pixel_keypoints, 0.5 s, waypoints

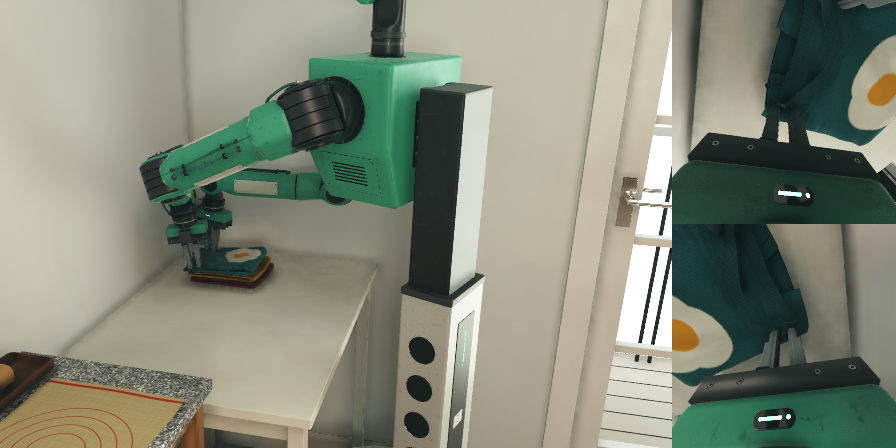R -382 67 2076, -11 93 35, -92 -23 32, 13. L -407 113 1946, 13 94 32, 99 -13 -1, 14. Base. Camera 1586, 3 -95 -32

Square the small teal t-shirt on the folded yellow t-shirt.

R380477500380533501373530499 L355499501364557501356558500 B500500500
